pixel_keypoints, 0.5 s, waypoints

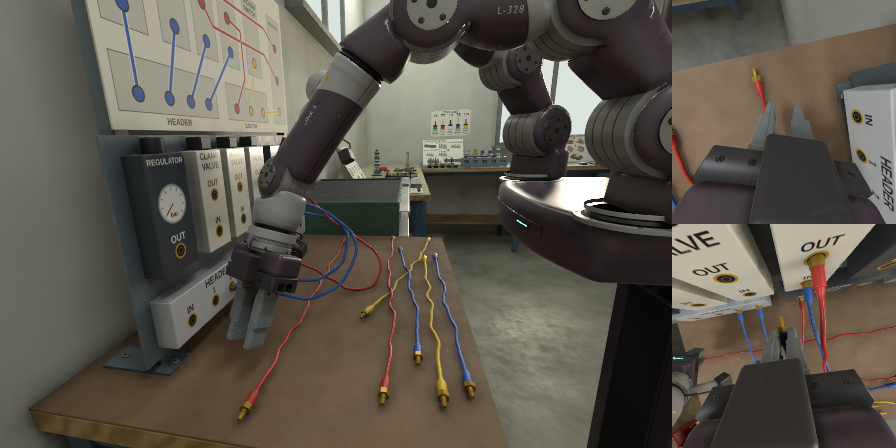R -103 -55 684, -38 86 32, 21 -26 94, 12. L -126 156 463, -24 97 -6, -81 -17 56, 25. Base. Camera 330, -4 -97 -25

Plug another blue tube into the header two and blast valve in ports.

R468381491445464500448461484 L432544498400661494422677496 B500500500
